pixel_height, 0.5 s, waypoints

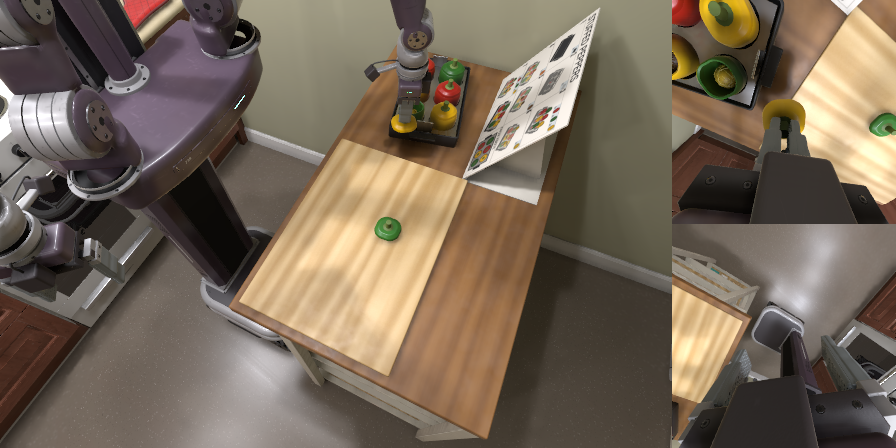R -417 530 217, 0 100 -1, -97 0 -26, 94. L 131 697 710, -1 100 -1, -10 -1 -99, 12. Base. Camera 846, -5 86 50, 100 6 0

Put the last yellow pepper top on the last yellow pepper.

R082281316 L418070143501458499497 B500500500
